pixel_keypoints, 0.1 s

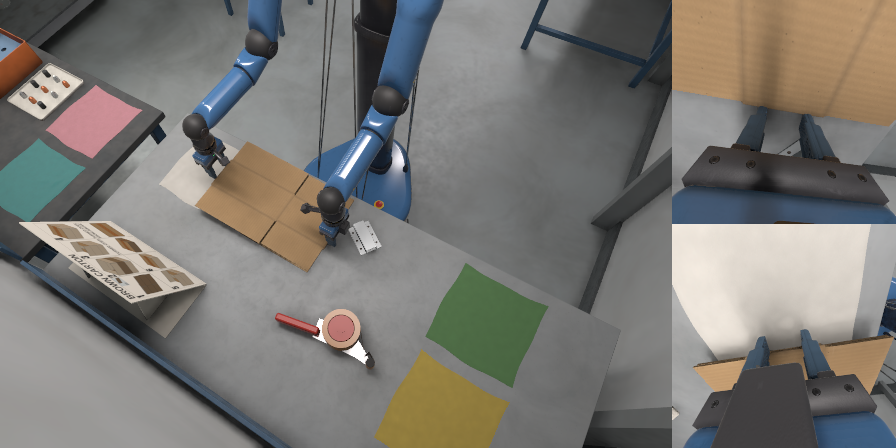R -399 -187 1429, 3 42 91, 51 -78 35, 47. L 1 37 1342, 7 44 89, 51 -78 35, 46. Base. Camera 1239, -5 -43 -90

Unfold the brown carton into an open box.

R372386499377428499389407499 L496489501503502501492527501
